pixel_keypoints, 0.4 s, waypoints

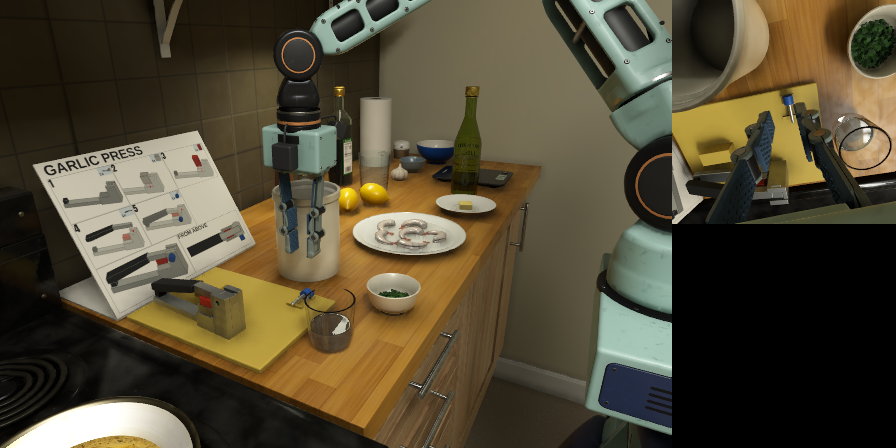R -54 27 742, 0 93 37, 89 17 -42, 27. Base. Camera 401, -2 -93 -36

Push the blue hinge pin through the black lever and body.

R469444521459545519484554516
